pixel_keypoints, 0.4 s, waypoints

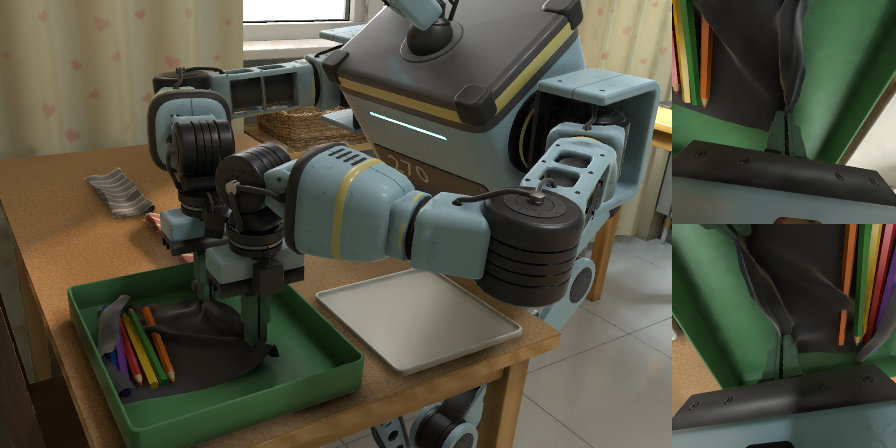R -180 93 941, -5 92 39, -86 16 -49, 2. L -102 138 850, -5 92 39, 85 -16 49, 2. Base. Camera 506, 5 -92 -40

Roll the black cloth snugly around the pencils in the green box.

R380482506388597505377601507 L432535508438659506426664509
